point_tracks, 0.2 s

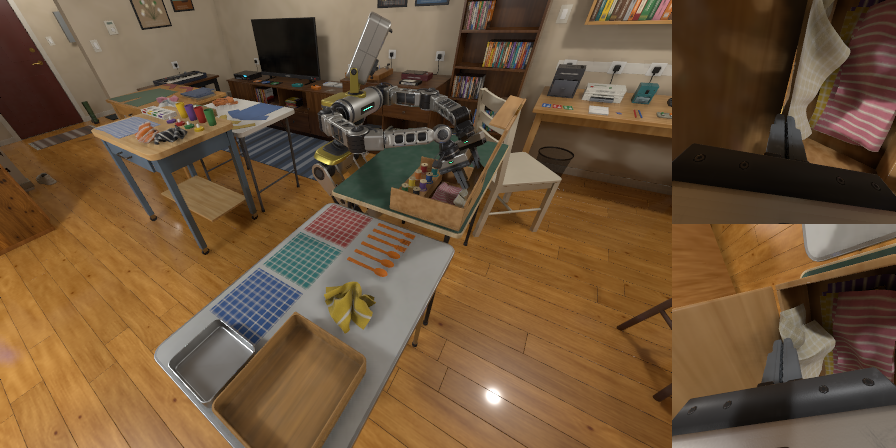R 472 -142 1024, 52 82 25, -64 17 75, 2. L 570 -237 1131, 41 90 15, -64 17 75, 2. Base. Camera 728, -7 -77 -63
0: (450.6, 155.2, 0.994)
1: (467.1, 183.2, 1.016)
2: (461.2, 184.9, 1.033)
10: (466.0, 136.3, 1.113)
11: (473.2, 165.3, 1.140)
12: (478.8, 163.6, 1.123)
base: (0.000, 0.000, 0.000)

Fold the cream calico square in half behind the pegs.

0: (450.6, 158.4, 1.000)
1: (467.8, 185.8, 1.021)
2: (461.1, 187.8, 1.039)
10: (464.6, 139.6, 1.121)
11: (472.0, 168.3, 1.147)
12: (478.1, 166.3, 1.130)
